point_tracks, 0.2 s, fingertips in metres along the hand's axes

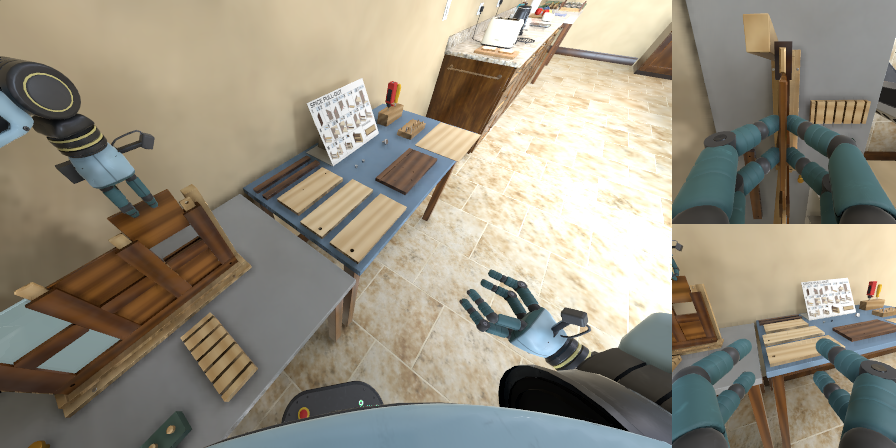R 301 137 464, -58 -56 59, 82 -40 42, 60, tips 19 -38 131, 19 38 131, -19 38 131, -19 -38 131. L -408 -39 467, -2 63 77, 76 52 -40, 1, tips 19 7 131, 19 -9 130, -19 -9 131, -19 7 131. Base. Camera 1464, 0 -64 -77
0: (546.1, 339.5, 0.393)
1: (469.5, 299.5, 0.448)
2: (490.5, 279.4, 0.481)
3 thumb: (0.019, -0.038, 0.131)
4 index: (0.019, 0.038, 0.131)
5 middle: (-0.019, 0.038, 0.131)
6 ring: (-0.019, -0.038, 0.131)
10: (92.9, 154.2, 0.375)
11: (141.8, 206.6, 0.463)
12: (137.8, 201.9, 0.472)
13 thumb: (0.019, 0.007, 0.131)
14 index: (0.019, -0.009, 0.130)
15 middle: (-0.019, -0.009, 0.131)
16 ring: (-0.019, 0.007, 0.131)
base: (0.000, 0.000, 0.000)

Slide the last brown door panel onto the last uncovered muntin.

0: (546.1, 339.5, 0.393)
1: (469.4, 299.6, 0.448)
2: (490.5, 279.4, 0.481)
3 thumb: (0.019, -0.039, 0.131)
5 middle: (-0.019, 0.039, 0.131)
6 ring: (-0.019, -0.039, 0.131)
10: (107.4, 170.5, 0.399)
11: (151.1, 217.3, 0.488)
12: (147.2, 212.7, 0.496)
13 thumb: (0.018, -0.002, 0.127)
14 index: (0.019, 0.009, 0.120)
15 middle: (-0.019, 0.010, 0.120)
16 ring: (-0.019, -0.013, 0.119)
